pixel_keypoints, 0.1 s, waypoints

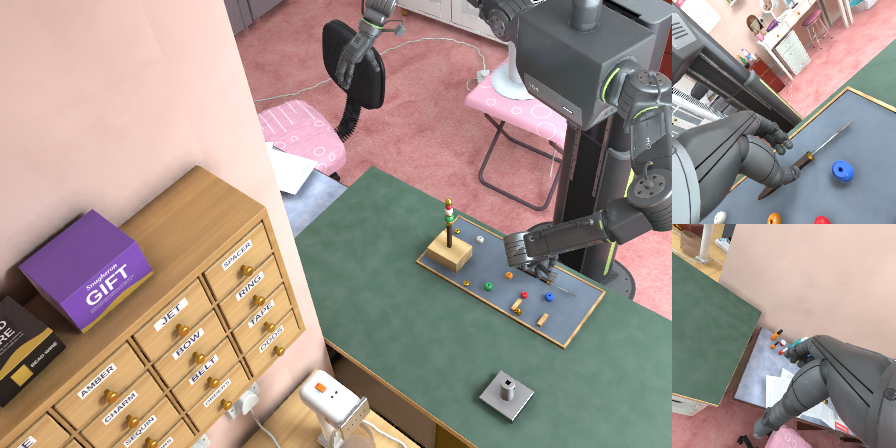R 66 -383 1791, 14 64 76, -83 49 -26, 81, tips 13 -10 103, 18 89 104, 3 90 105, -11 90 102, -24 88 86. L 496 111 1646, 14 64 76, -66 63 -41, 23, tips 12 -22 105, 20 -57 106, 5 -57 105, -8 -34 55, -18 -33 50. Base. Camera 1433, -14 -64 -76

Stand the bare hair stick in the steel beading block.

R519222500540267500508292500 L707531517699584516706570515t500500500i500500500m500500500r500499501l500500500 B500500500
